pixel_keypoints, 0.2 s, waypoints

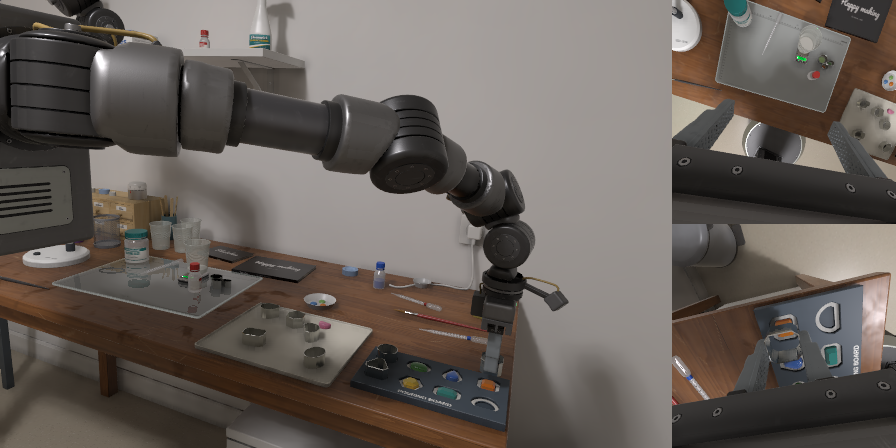R 271 234 787, -6 97 22, -39 18 -90, 35. L -469 -209 1004, 2 89 46, 96 12 -26, 110. Base. Camera 1209, 6 -97 -22

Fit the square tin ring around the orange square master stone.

R662619504654705501652725507 L277274501314361500266356500 B500500499
